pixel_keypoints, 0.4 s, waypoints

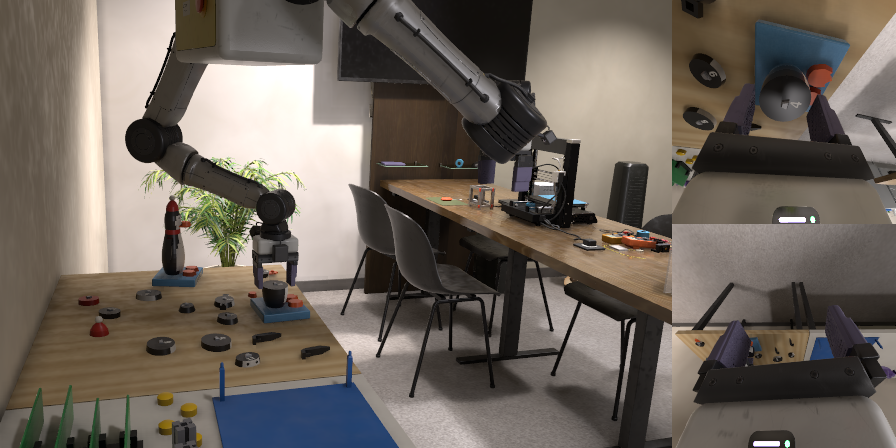R 351 -89 1323, -4 98 22, 45 21 -87, 94. L -140 130 1442, -4 98 21, 92 -5 38, 65. Base. Camera 1323, 4 -98 -22

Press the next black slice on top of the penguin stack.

R670350500 L421501451440577456400585447 B500500500
